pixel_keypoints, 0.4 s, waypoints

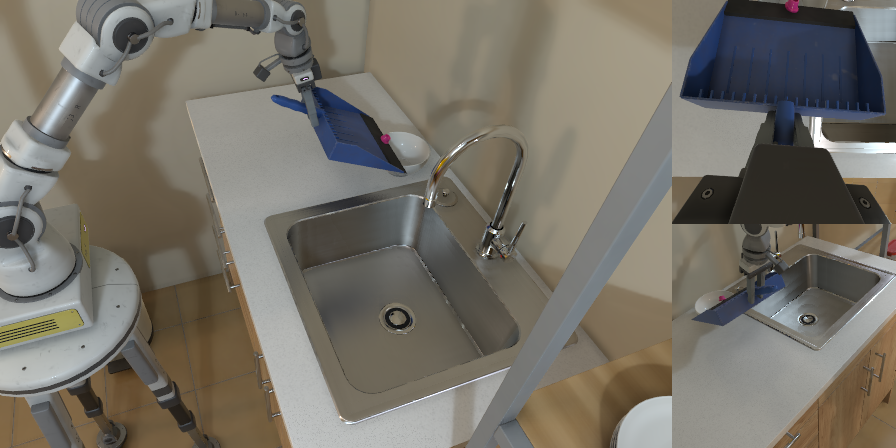R -54 -246 1167, 18 64 75, 29 69 -66, 22. Camera 1768, 4 -70 -71

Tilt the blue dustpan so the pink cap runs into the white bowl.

R479250486482318480485325492
